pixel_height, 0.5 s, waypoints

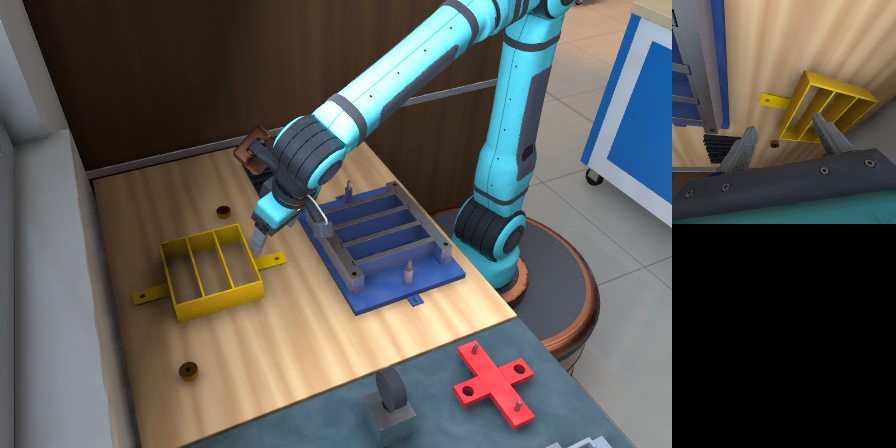R -110 648 717, -32 92 24, -60 0 -80, 76. Camera 765, 0 66 75, 100 0 0

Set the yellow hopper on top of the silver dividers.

R209246092501557501500
